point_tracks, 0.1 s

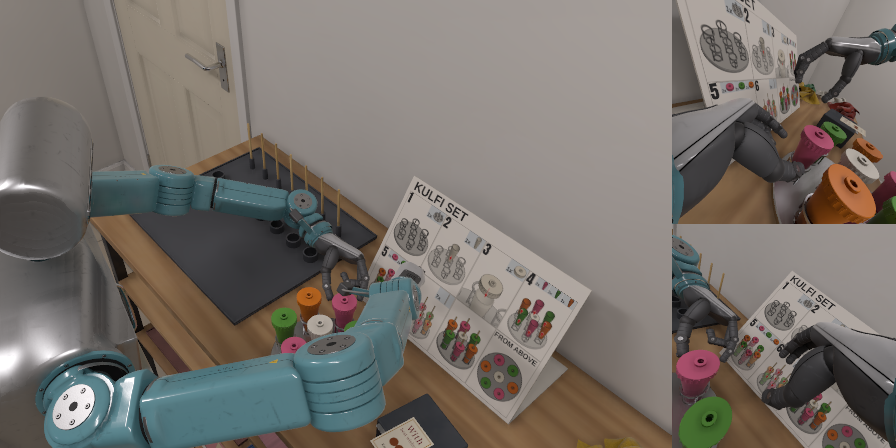R 117 143 1222, -8 53 84, 53 -70 49, 55, tips 15 12 124, 21 82 126, 4 82 125. L 19 145 1327, -3 93 -38, -100 -2 2, 29, tips 15 -16 124, 15 -77 125, 6 -43 74. Base. Camera 1083, 1 -74 -67
0: (408.1, 268.9, 1.120)
1: (387.0, 313.8, 1.203)
2: (406.2, 283.8, 1.240)
3: (0.015, 0.012, 0.124)
4: (0.021, 0.082, 0.126)
5: (0.004, 0.082, 0.125)
10: (345.8, 239.0, 1.372)
11: (332.4, 293.2, 1.327)
12: (356.3, 293.9, 1.326)
13: (0.015, -0.016, 0.124)
14: (0.015, -0.077, 0.125)
15: (0.006, -0.043, 0.074)
base: (0.000, 0.000, 0.000)

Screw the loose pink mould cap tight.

0: (400.5, 262.1, 1.135)
1: (383.0, 312.3, 1.209)
2: (397.4, 281.5, 1.252)
3: (0.015, 0.011, 0.124)
4: (0.021, 0.082, 0.125)
10: (345.9, 239.0, 1.371)
11: (332.4, 293.3, 1.327)
12: (356.4, 293.9, 1.326)
15: (0.006, -0.044, 0.074)
base: (0.000, 0.000, -0.001)
